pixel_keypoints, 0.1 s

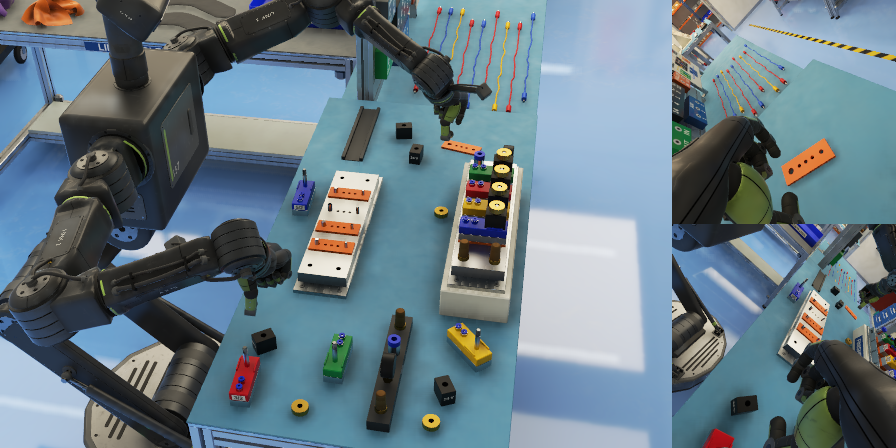R -125 118 1457, 4 78 62, 17 -62 77, 25, tips 16 19 107, 16 75 108, 6 43 74, -10 40 66, -21 39 60. L 255 -199 1959, 4 77 63, -43 58 -69, 26, tips 17 -19 106, 16 -76 108, 7 -43 74, -10 -40 66, -22 -39 60. Base. Camera 1122, -3 -79 -62

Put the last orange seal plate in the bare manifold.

R415522500419623499425591501t500500501i500501500m500500500r500500500l501500499 L626303514619381514626365513t500500500i500500499m500500500l500500500
